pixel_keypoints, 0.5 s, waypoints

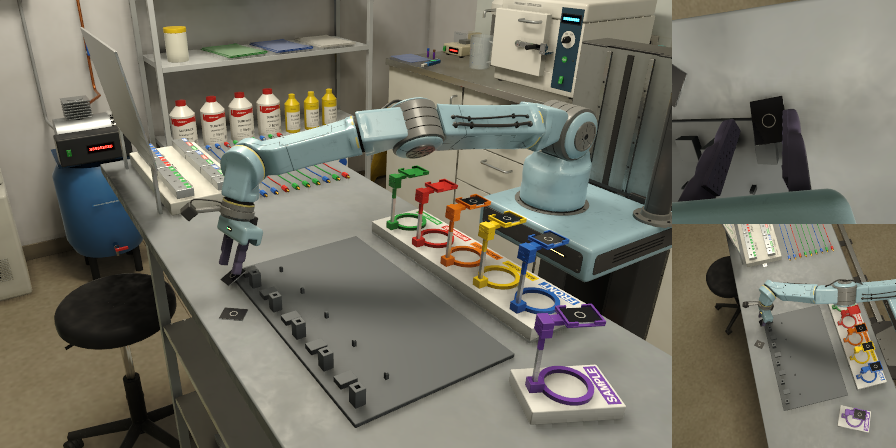R -216 70 1165, -25 95 17, -60 -29 74, 41. Base. Camera 612, -1 -90 -44

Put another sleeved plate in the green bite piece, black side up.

R403475505398570505383555504
